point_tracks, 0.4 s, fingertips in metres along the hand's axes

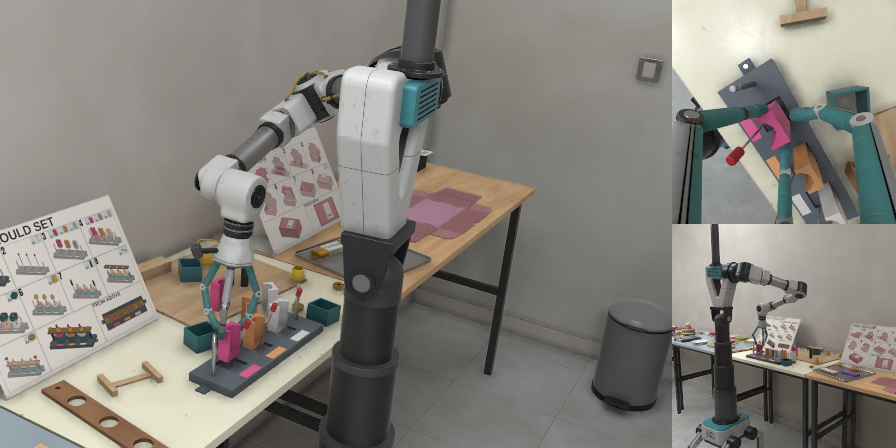R -229 213 1692, -17 95 26, -1 -27 96, 36, tips 0 -28 199, 13 7 196, -25 16 199. Base. Camera 1705, 9 -93 -35
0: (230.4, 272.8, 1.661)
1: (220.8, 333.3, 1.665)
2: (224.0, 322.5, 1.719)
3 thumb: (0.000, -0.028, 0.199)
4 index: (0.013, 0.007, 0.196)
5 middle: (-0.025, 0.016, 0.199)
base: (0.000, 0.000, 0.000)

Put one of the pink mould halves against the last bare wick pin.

0: (227.2, 280.1, 1.668)
1: (218.4, 338.9, 1.680)
2: (221.0, 330.9, 1.719)
3 thumb: (0.000, -0.019, 0.197)
5 middle: (-0.015, 0.003, 0.196)
